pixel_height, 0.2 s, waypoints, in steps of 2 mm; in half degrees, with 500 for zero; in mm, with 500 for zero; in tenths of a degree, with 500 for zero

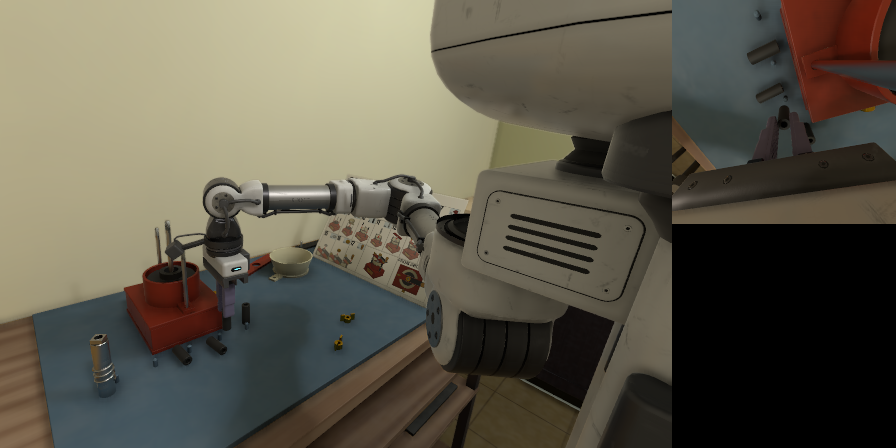R -193 376 590, 0 100 -1, -62 0 78, 17. Base. Camera 1362, 2 30 95, 100 -7 0

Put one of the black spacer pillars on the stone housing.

R219277525500501500483 B500500500
